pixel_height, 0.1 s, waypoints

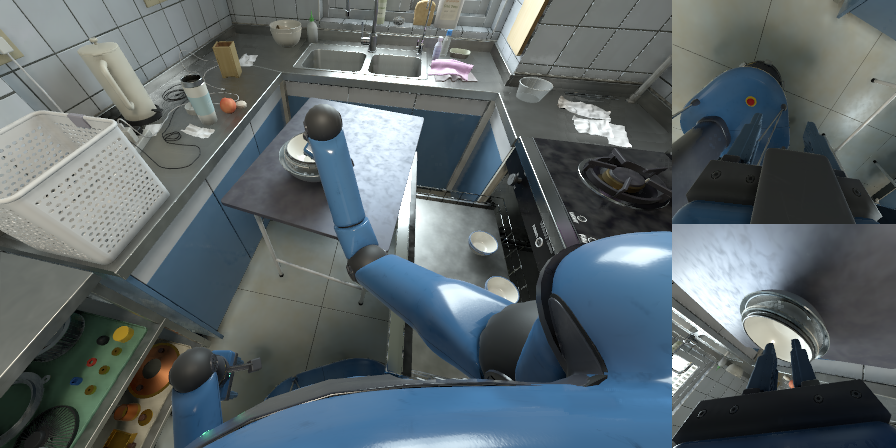R -46 443 600, -9 76 64, -54 50 -67, 22. L -266 751 62, 0 100 2, 0 -2 100, 60. Base. Head -15 53. Camera 947, 0 80 60, 100 0 0

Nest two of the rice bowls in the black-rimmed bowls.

R354159482499520502503 L233377197 B501500500 E502500
